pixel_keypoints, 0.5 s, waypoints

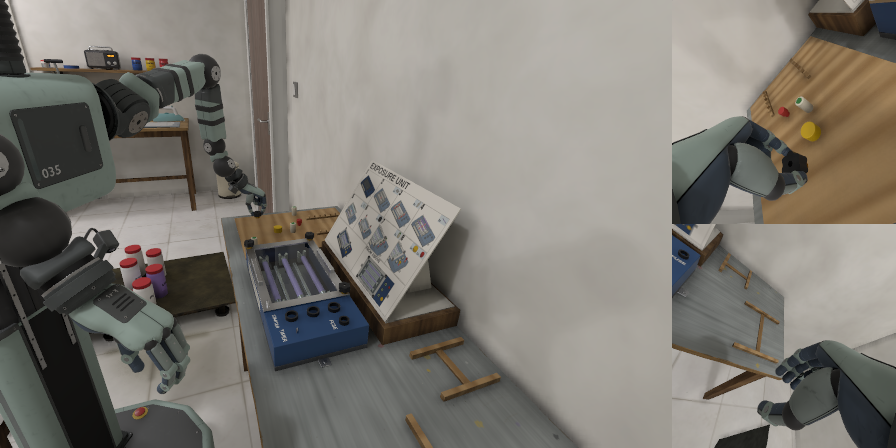R -216 172 414, -4 91 42, 98 10 -14, 35, tips 12 15 104, 17 62 105, 3 63 105, -10 63 102. L -283 -42 1246, -4 91 42, -87 18 -46, 11, tips 13 -22 104, 13 -54 106, 5 -38 52, -8 -36 47. Base. Camera 1376, 4 -91 -42

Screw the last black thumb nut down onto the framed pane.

R300587499298705500343717499t500500500i499500500m500500500r500500500 L425443344424498353430497347t502482494i502518494m500500500r500501500 B500500500
